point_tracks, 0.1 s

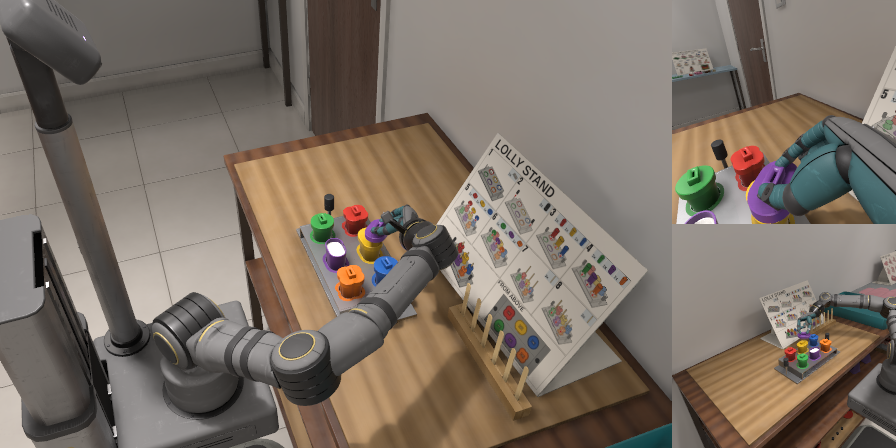R 88 3 1330, -67 19 72, 50 -60 63, 11, tips 14 23 104, 13 55 105, 5 37 53. Base. Camera 1046, 0 -74 -67
0: (425.4, 212.2, 1.244)
1: (375.6, 229.1, 1.321)
2: (382.7, 219.8, 1.340)
3: (0.014, 0.023, 0.104)
4: (0.013, 0.055, 0.105)
5: (0.005, 0.037, 0.053)
base: (0.000, 0.000, 0.000)

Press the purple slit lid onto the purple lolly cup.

0: (414.7, 205.7, 1.255)
1: (364.3, 227.8, 1.321)
2: (366.9, 221.2, 1.335)
3: (0.015, 0.027, 0.103)
4: (0.013, 0.050, 0.104)
5: (0.005, 0.037, 0.055)
